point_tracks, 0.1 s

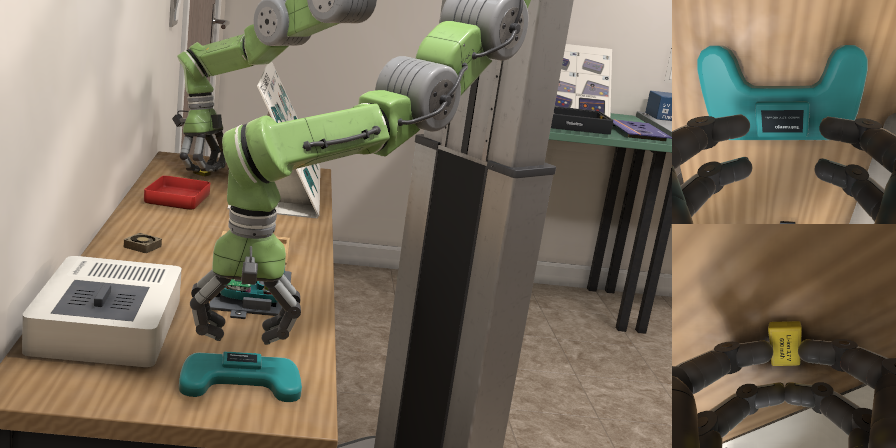R -300 -120 2174, 7 98 19, 56 -19 81, 17, tips 18 -15 131, 18 18 131, -18 6 131, -18 -6 131. L -124 149 1236, -11 94 32, -99 -8 -9, 48, tips 18 32 131, 18 -32 131, -18 -32 131, -18 32 131. Base. Camera 1380, 11 -95 -30
0: (201.7, 120.0, 2.152)
1: (201.2, 172.6, 2.160)
2: (211.8, 170.3, 2.189)
3: (0.018, -0.015, 0.131)
4: (0.018, 0.018, 0.131)
5: (-0.018, 0.006, 0.131)
6: (-0.018, -0.006, 0.131)
10: (248.9, 250.7, 1.197)
11: (215.9, 333.1, 1.233)
12: (267.6, 336.9, 1.238)
13: (0.018, 0.032, 0.131)
14: (0.018, -0.032, 0.131)
15: (-0.018, -0.032, 0.131)
16: (-0.018, 0.032, 0.131)
base: (0.000, 0.000, 0.000)

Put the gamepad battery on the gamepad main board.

0: (201.9, 118.7, 2.151)
1: (203.6, 170.9, 2.165)
2: (209.9, 169.5, 2.182)
3: (0.018, -0.012, 0.129)
4: (0.018, 0.014, 0.129)
5: (-0.018, 0.002, 0.128)
6: (-0.018, -0.001, 0.129)
10: (248.8, 250.6, 1.197)
11: (215.9, 333.0, 1.233)
12: (267.6, 336.8, 1.239)
14: (0.018, -0.032, 0.132)
15: (-0.018, -0.033, 0.131)
16: (-0.018, 0.033, 0.132)
